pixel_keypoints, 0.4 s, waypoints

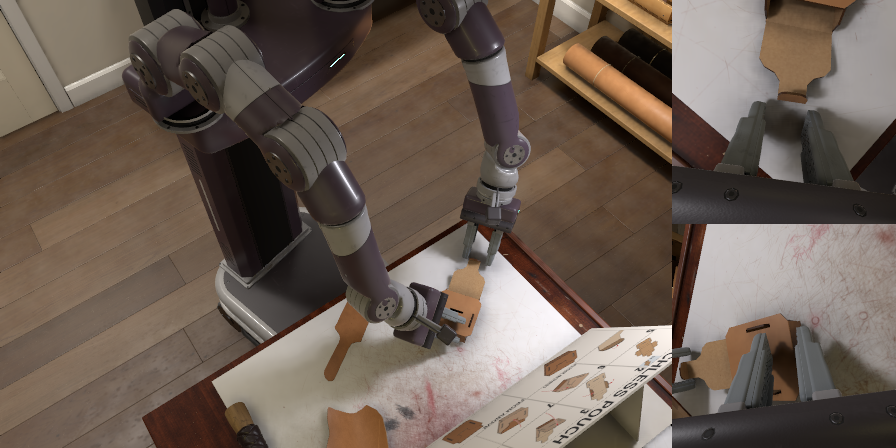R 204 181 1176, 66 32 68, -34 93 -11, 24. L 271 56 1278, -11 85 51, -91 -29 30, 34. Base. Camera 1880, -8 -58 -81

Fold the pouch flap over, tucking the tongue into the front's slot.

R575631503618638503611670503 L655460501636540498646544506
